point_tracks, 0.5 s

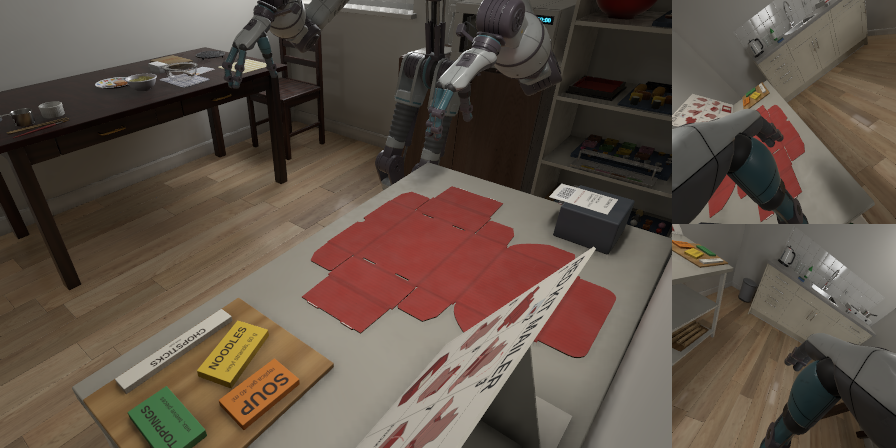R -246 -444 1388, 2 84 54, -73 39 -56, 119, tips 21 -14 152, 30 130 154, 6 130 155. L 277 -245 1106, 2 84 54, 73 -39 56, 119, tips 21 13 152, 30 -130 154, 6 -130 154. Base. Camera 565, -2 -84 -54
0: (248.6, 34.0, 1.322)
1: (272.1, 71.6, 1.427)
2: (233.8, 81.1, 1.348)
3: (0.021, -0.014, 0.152)
4: (0.030, 0.130, 0.154)
5: (0.006, 0.130, 0.155)
10: (456.0, 70.6, 1.041)
11: (466.3, 114.1, 1.146)
12: (432.3, 129.2, 1.067)
13: (0.021, 0.013, 0.152)
14: (0.030, -0.130, 0.154)
15: (0.006, -0.130, 0.154)
base: (0.000, 0.000, 0.000)

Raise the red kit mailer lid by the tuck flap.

0: (248.1, 34.3, 1.322)
1: (271.7, 71.9, 1.427)
2: (233.5, 81.3, 1.349)
10: (455.5, 70.8, 1.041)
11: (465.9, 114.3, 1.146)
12: (431.9, 129.4, 1.067)
base: (0.011, -0.015, 0.028)
